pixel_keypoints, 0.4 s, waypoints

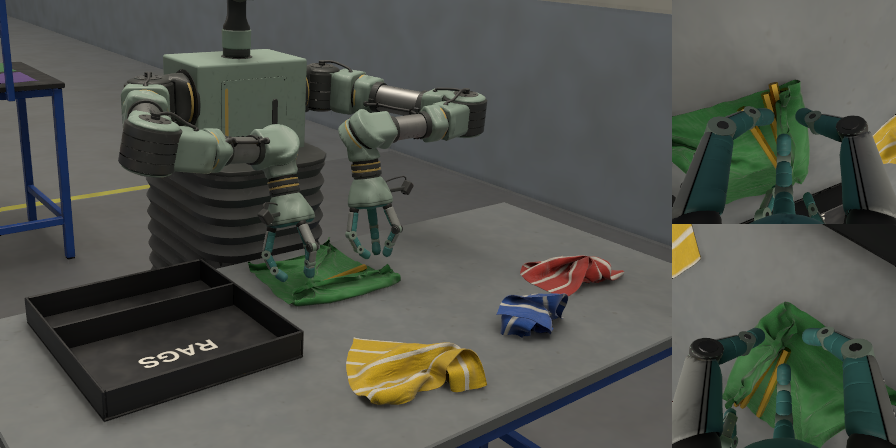R -69 90 1512, 18 98 3, -56 8 82, 49, tips 0 -33 147, 28 16 146, -28 16 146. L 81 53 1597, 12 98 14, 83 -3 -56, 28, tips 0 23 146, 19 -10 146, -19 -11 146. Base. Camera 655, 4 -94 -34

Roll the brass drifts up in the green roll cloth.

R453475497475567496454568499t500501500i500500500m501500500 L542449500555535511536536500t500495500i495503500m505503500 B500500500
